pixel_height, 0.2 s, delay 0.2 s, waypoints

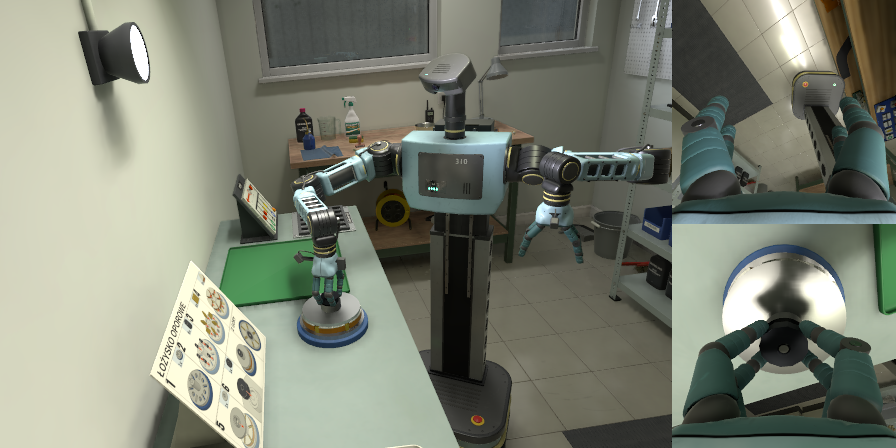R -73 688 1100, 0 100 0, 33 0 94, 30, tips 20 -23 130, 19 23 130, -19 25 130, -19 -25 130. L 497 575 1059, 0 100 0, -91 0 42, 112, tips 19 66 131, 19 -66 131, -19 -66 131, -19 66 131. Base. Camera 783, -3 40 92, 100 8 0

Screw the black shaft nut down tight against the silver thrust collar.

R329296095500611500485t499513496i500479492m500477492r500522492 L550251207 B500500500
